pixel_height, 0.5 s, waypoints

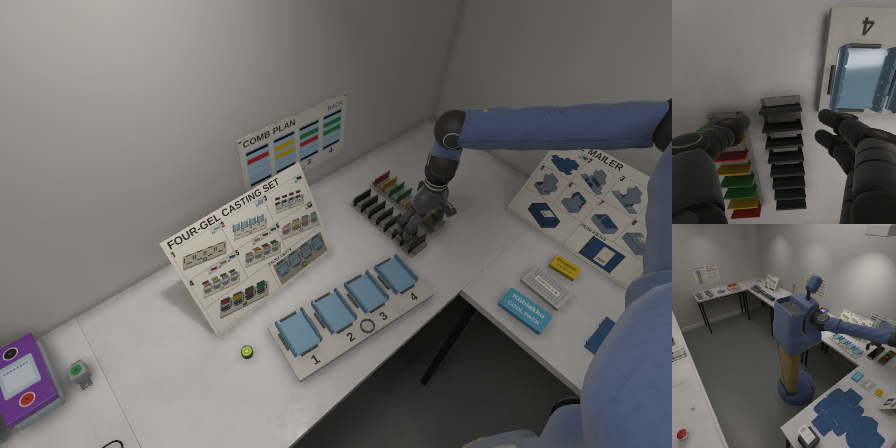R 298 902 746, 0 100 -1, -85 0 -53, 88, tips 0 -56 176, 15 54 178, -15 54 178. Base. Camera 1001, 4 77 64, 100 -5 0

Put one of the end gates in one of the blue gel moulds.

R419230086501500500501t500500500i500500500m500501500 B500500500
